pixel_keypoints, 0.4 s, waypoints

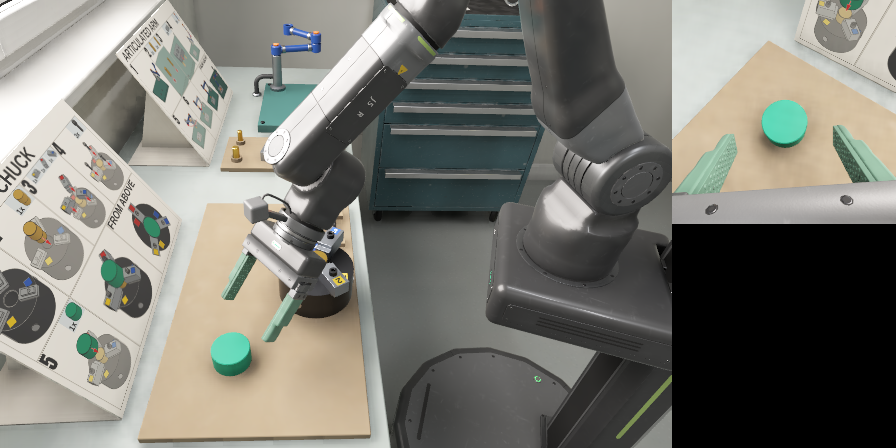R -121 124 647, -51 85 13, -69 -49 54, 88. Base. Camera 602, 4 -77 -64

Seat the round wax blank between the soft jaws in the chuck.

R454528507436670507392603507 B500500500
